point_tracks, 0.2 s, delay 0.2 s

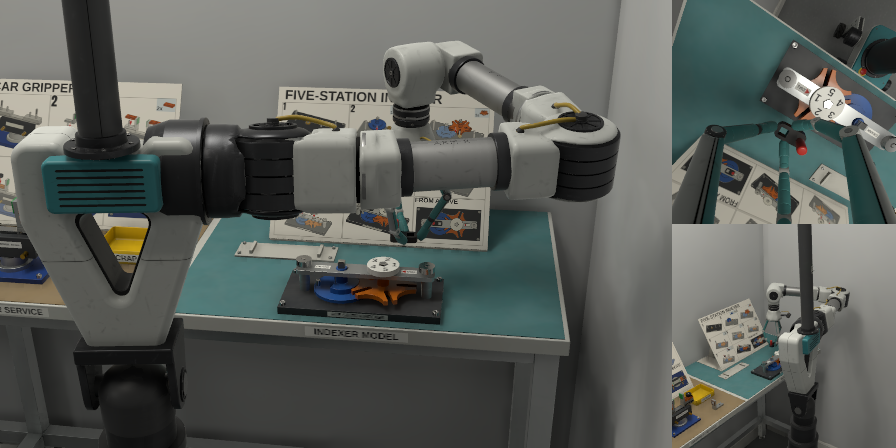R 127 17 1515, 3 90 44, -99 -4 13, 24, tips 0 -17 199, 17 10 199, -16 9 199. Base. Camera 766, -2 -90 -43
0: (409.6, 168.3, 1.462)
1: (421.7, 233.3, 1.512)
2: (396.2, 232.3, 1.518)
3: (0.000, -0.017, 0.199)
4: (0.017, 0.010, 0.199)
5: (-0.016, 0.009, 0.199)
base: (0.000, 0.000, 0.000)

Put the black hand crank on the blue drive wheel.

0: (341.6, 179.0, 1.422)
1: (351.7, 245.7, 1.472)
2: (334.3, 244.9, 1.476)
3: (0.000, -0.012, 0.197)
4: (0.007, 0.005, 0.196)
5: (-0.006, 0.004, 0.196)
